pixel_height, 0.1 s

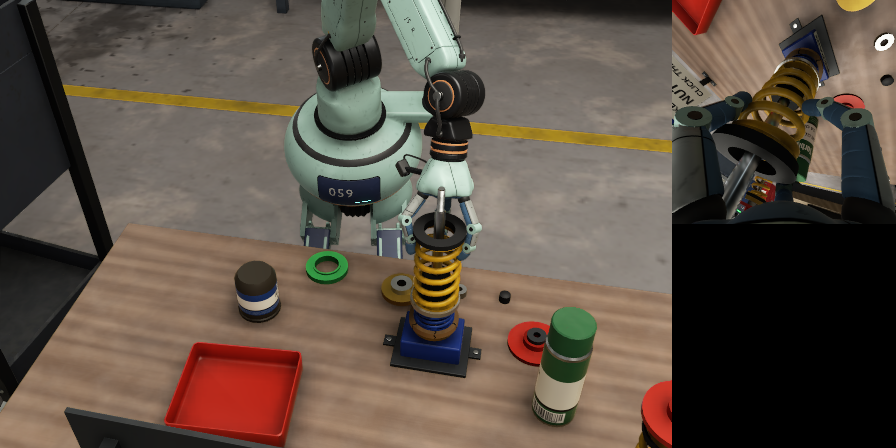R 136 856 934, -9 92 -39, 95 20 24, 67, tips 0 -49 147, 27 16 145, -38 22 146. Base. Camera 1097, -3 65 76, 100 4 0

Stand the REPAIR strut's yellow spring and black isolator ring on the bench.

R438243242501500501484t500511498i494496498m515491497 B500500500
